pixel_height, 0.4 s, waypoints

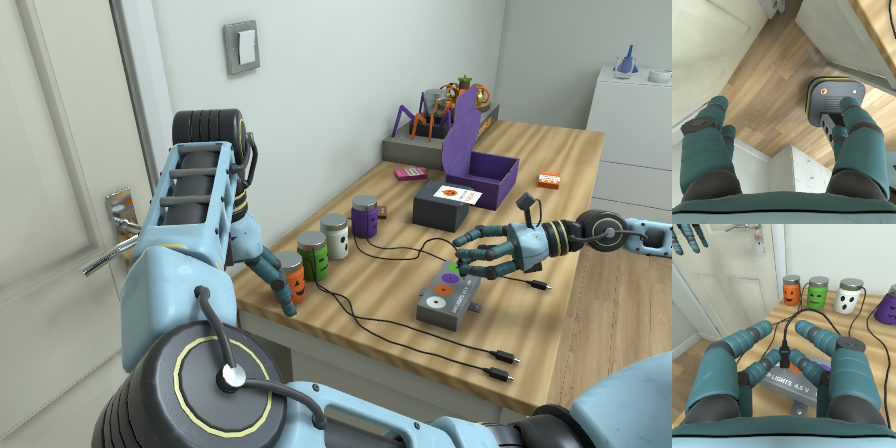R 213 453 713, -96 26 8, 10 6 99, 23, tips 18 -20 131, 19 19 131, -19 12 131, -19 -10 131. L -136 385 496, 0 100 0, 98 0 21, 112, tips 19 66 131, 19 -66 131, -19 -66 131, -19 66 131. Base. Camera 576, -1 47 88, 100 2 0

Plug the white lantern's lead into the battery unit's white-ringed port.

R446270105508486531501t500500500i500500500m500451450r500549450 L235305192500500500500 B500500500
